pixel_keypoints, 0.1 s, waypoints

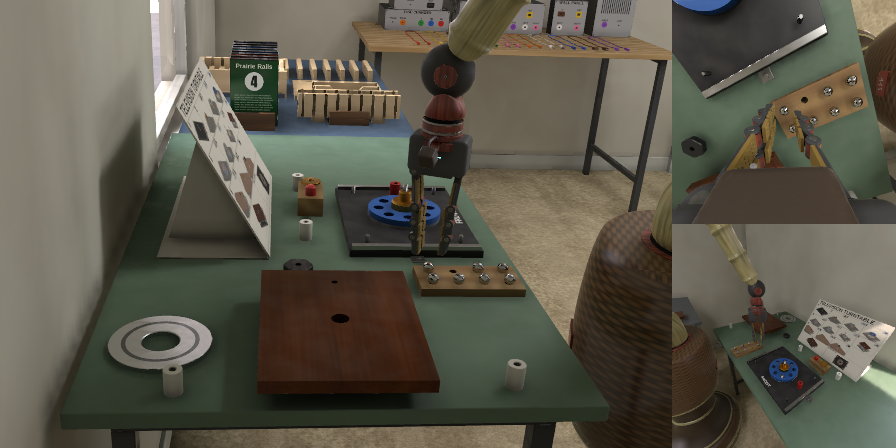R 156 26 1275, -5 92 39, 95 16 -28, 28. Base. Camera 577, 4 -92 -38

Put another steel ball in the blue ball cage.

R601432505579531505607538505 B501500500
